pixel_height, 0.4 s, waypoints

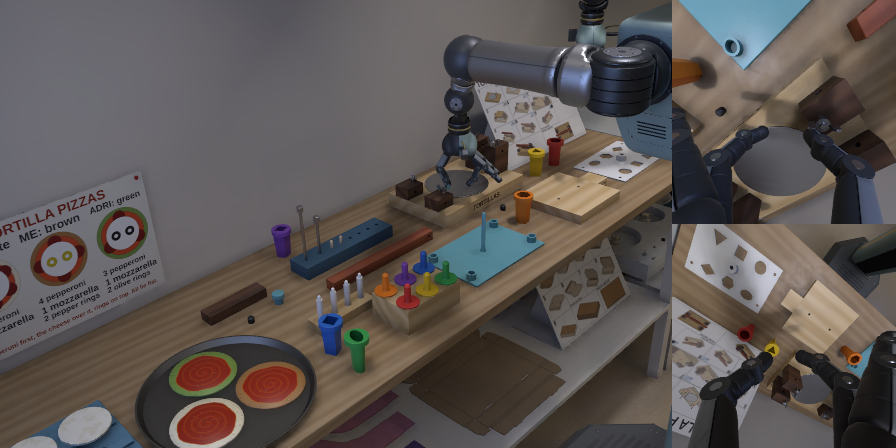R 647 627 1944, 0 100 0, -15 0 -99, 25, tips 0 -22 144, 23 101 131, 0 21 146, -23 98 133. L 274 846 1790, 1 100 2, -100 1 7, 39, tips 0 32 146, 23 -103 129, 0 -25 146, -23 -102 130. Base. Camera 949, -4 47 88, 100 8 0

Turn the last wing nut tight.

R586075323500500500501t500500500i500503498m500500500r500505495 L454186102499499500494t500493499i500500500m500500500r500500500 B500500500
